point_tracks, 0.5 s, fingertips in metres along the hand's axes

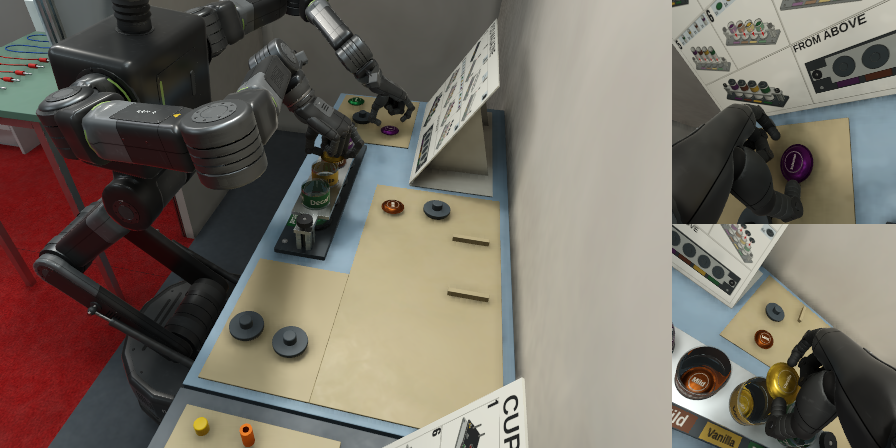R -6 -135 985, 1 76 65, 97 15 -19, 26, tips 16 19 107, 16 75 107, 6 44 63, -10 43 56, -22 42 51. L 148 -274 1298, 0 76 65, -96 18 -21, 35, tips 15 -12 111, 15 -82 112, 7 -43 75, -10 -40 66, -21 -39 59. Base. Camera 660, 0 -76 -65
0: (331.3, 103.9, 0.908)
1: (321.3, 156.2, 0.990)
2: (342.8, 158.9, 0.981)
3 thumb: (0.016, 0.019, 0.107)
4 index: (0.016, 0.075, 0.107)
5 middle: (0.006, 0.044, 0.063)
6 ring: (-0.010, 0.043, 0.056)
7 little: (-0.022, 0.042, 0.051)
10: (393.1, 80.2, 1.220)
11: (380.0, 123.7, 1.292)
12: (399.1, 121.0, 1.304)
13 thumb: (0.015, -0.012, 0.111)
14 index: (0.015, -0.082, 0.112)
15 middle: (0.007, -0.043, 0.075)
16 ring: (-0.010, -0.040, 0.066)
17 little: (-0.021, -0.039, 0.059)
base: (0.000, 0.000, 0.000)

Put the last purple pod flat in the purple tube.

0: (323.0, 114.1, 0.935)
1: (317.0, 164.6, 1.016)
2: (330.9, 166.5, 1.010)
3 thumb: (0.016, 0.025, 0.106)
4 index: (0.017, 0.069, 0.105)
5 middle: (0.006, 0.045, 0.063)
6 ring: (-0.011, 0.043, 0.055)
10: (392.9, 80.4, 1.220)
11: (379.9, 123.9, 1.292)
12: (399.0, 121.1, 1.304)
15 middle: (0.007, -0.043, 0.074)
